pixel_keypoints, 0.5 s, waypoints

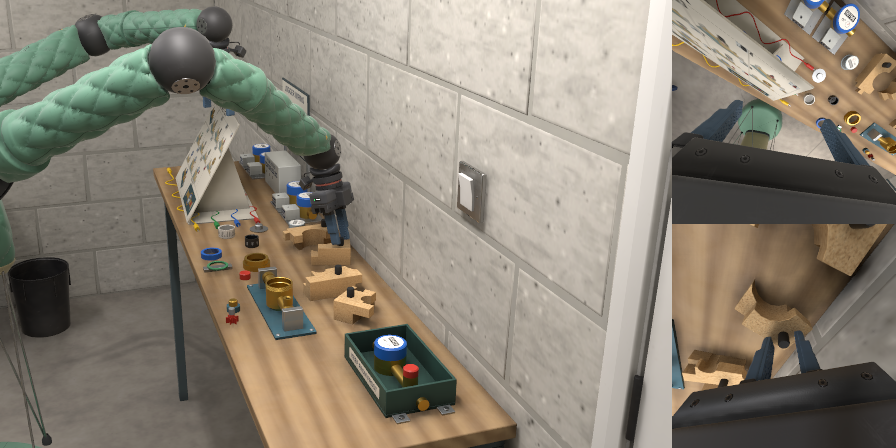R 10 30 1921, 20 96 21, 55 -29 79, 30. L -304 -303 2108, -1 94 35, 60 28 -74, 110. Camera 764, 0 -94 -35

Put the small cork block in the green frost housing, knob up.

R493446500501522507506517494 L380255500395331500370318500
